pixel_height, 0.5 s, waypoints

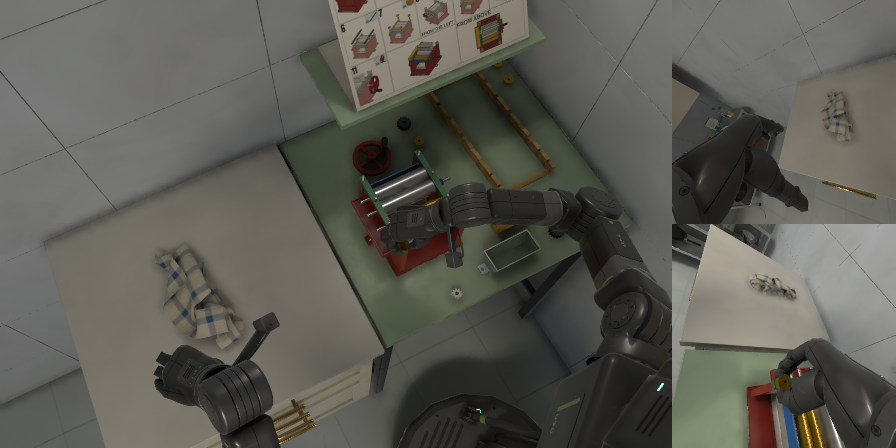R 108 1183 483, 0 100 -1, -99 0 14, 15, tips 8 32 123, 23 58 125, 8 66 125, -10 41 58, -21 40 53. L -233 942 171, 0 100 0, 89 0 -45, 96, tips 15 12 123, 21 -106 124, 4 -106 125, -13 -107 122, -28 -104 102. Base. Camera 1329, -3 91 42, 100 3 0

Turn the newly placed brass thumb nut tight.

R403245147501532500485t516534484i498487495m497478490r499501498l500502498 L206375387500500500500 B500500500
